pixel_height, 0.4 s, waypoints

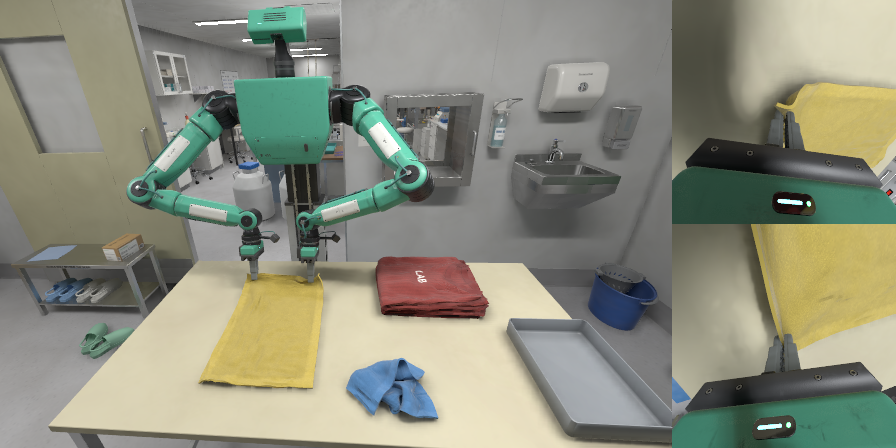R -316 622 926, -1 97 -25, -7 -25 -97, 3. L -111 624 903, -2 97 -25, -8 -25 -97, 4. Base. Camera 679, -2 42 91, 100 4 0

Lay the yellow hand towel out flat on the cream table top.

R257276033500500500498 L312278031500500500498 B500500500
